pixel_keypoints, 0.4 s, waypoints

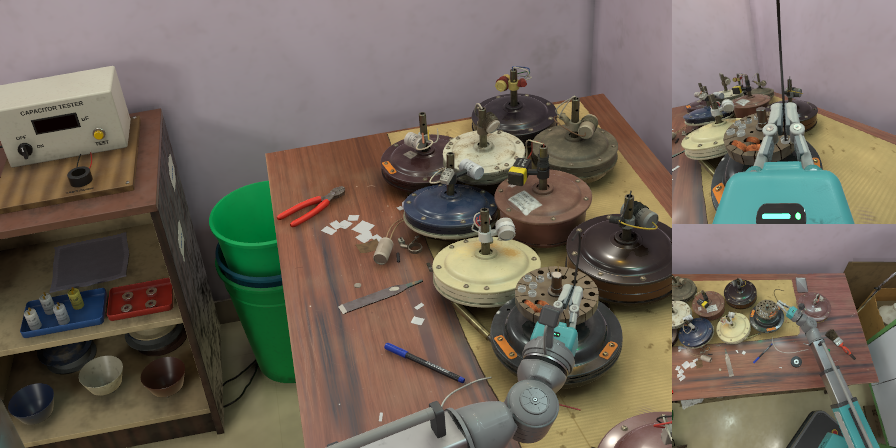R 337 100 1280, 42 -75 51, 87 19 -45, 1. Camera 1811, -13 -80 -58

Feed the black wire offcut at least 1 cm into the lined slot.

R708716505727610504738614506
